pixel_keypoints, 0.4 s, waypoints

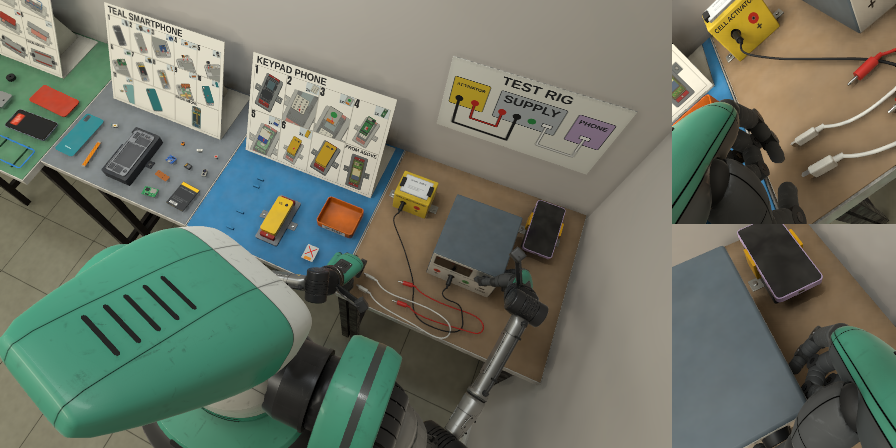R 382 125 1141, -43 -4 90, 89 -17 42, 47, tips 15 3 123, 15 82 114, 6 47 75, -10 40 66, -22 39 60. L 46 150 1213, 9 47 88, -54 77 -35, 9, tips 17 -30 106, 18 -64 108, 6 -43 74, -10 -40 66, -21 -39 59. Base. Camera 1988, -4 -45 -89

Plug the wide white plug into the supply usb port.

R696585499650577503664571495t501512495i500499509m500498498r500500497l501501497 L512556500512592499519576501t500500500i500500500m500500499l500500500 B500500501
